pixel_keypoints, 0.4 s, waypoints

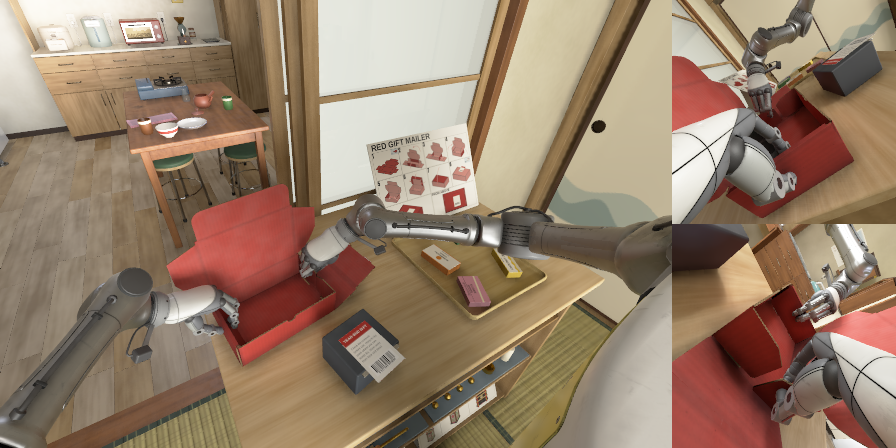R -67 129 862, -37 56 74, -76 28 -59, 0, tips 19 44 122, 19 58 123, 7 48 68, -11 47 60. L -247 226 715, 21 66 72, -76 57 -30, 12, tips 17 -38 132, 26 -67 136, 7 -67 136, -11 -46 62. Base. Camera 667, 1 -80 -60

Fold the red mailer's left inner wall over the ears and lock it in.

R490538500478568503470574497t504519490i503484491m500500501r500500500 L368606514385656506394648503t501477492i497518493m498516492r500500500 B500500500
